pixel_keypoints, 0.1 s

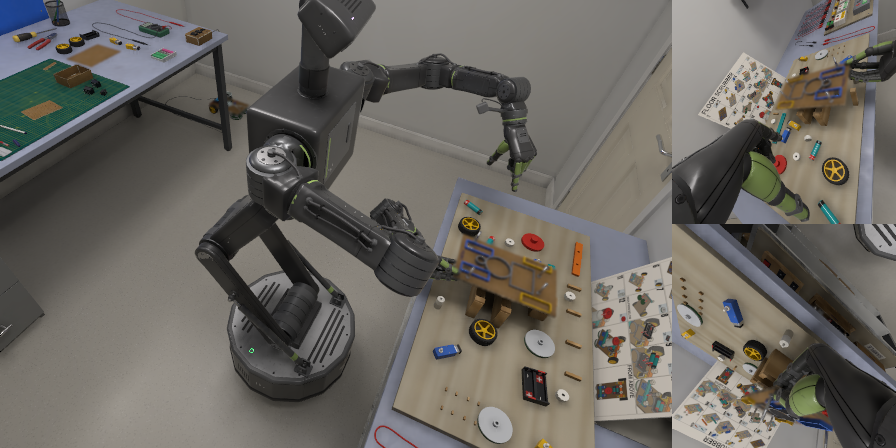R 289 124 1000, 92 32 -25, -5 70 71, 0, tips 15 37 124, 21 51 126, 4 52 126, -12 51 122, -27 49 109. L 463 -136 1126, -11 68 73, -37 -71 60, 70, tips 15 12 123, 15 -101 125, 6 -44 74, -10 -41 66, -22 -39 59. Base. Camera 1727, 10 -68 -73

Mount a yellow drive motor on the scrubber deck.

R570544491619564489617571489t509552463i496462475m500489495r501493497l500501500 L684372500656411498674439502t500500500i500496498m500500500r500500500l500500500 B500500500
